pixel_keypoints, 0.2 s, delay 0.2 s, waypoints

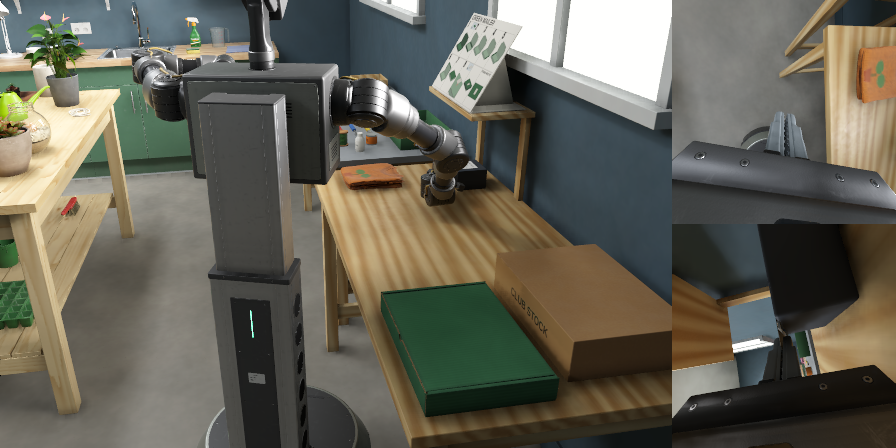R 403 -205 2298, 40 -38 83, 2 91 41, 0. L -284 -285 2210, 26 73 63, 96 -13 -25, 3. Base. Camera 1658, -2 -91 -41

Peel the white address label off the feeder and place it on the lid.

R598428498607410499607414498 L406334500422376499413379500 B501500500
